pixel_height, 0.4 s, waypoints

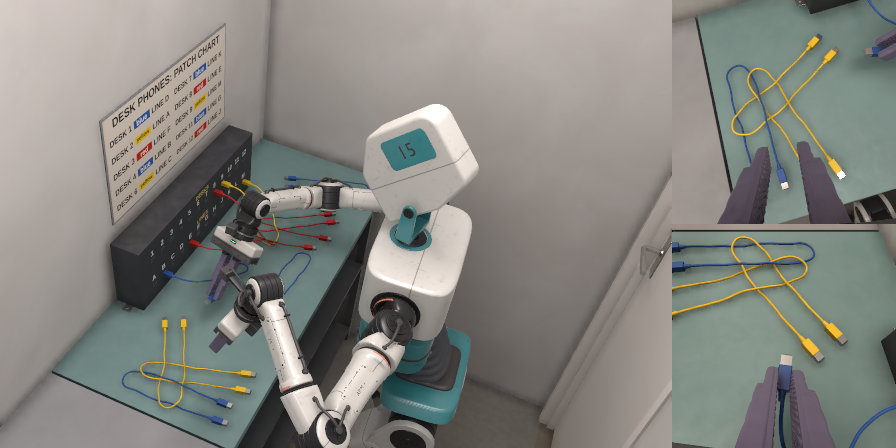R -155 1381 1248, -34 82 -47, -81 0 58, 13. L -111 1266 1002, -35 91 20, 50 0 86, 28. Camera 1472, 8 66 75, 99 -12 0

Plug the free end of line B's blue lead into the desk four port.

R208266121500566499487 L220340206
